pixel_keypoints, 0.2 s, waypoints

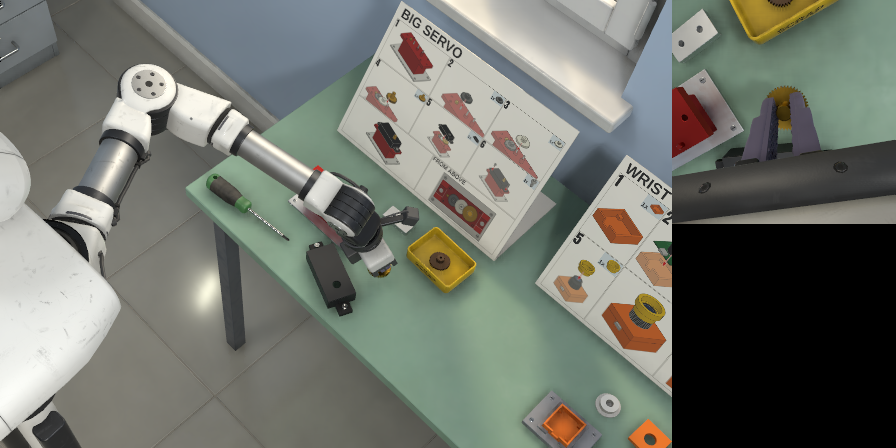R 80 65 1662, 27 38 88, 45 76 -47, 13. Camera 1494, 5 -54 -84

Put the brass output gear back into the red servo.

R522480487535513487542526491
